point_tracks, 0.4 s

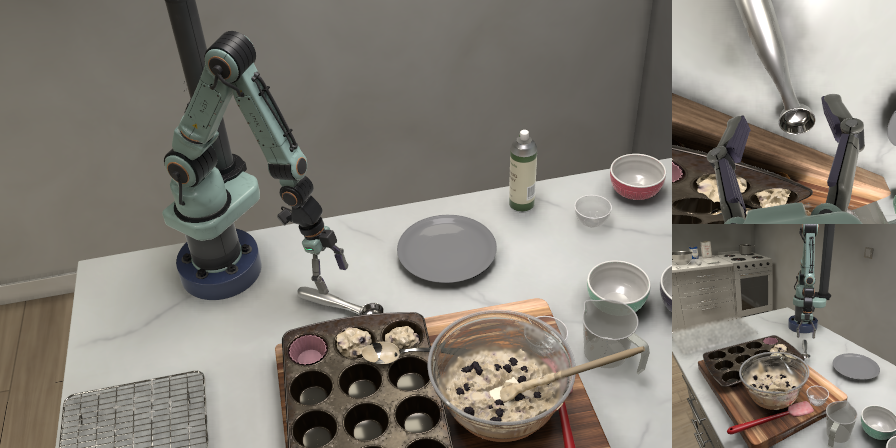R -6 98 1673, 31 78 54, 51 -62 60, 60. Camera 1266, -11 -74 -66
0: (310.7, 225.2, 1.608)
1: (320.6, 289.0, 1.649)
2: (342.4, 261.4, 1.697)

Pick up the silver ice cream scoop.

0: (306.4, 246.2, 1.652)
1: (316.4, 307.8, 1.693)
2: (337.5, 280.3, 1.741)
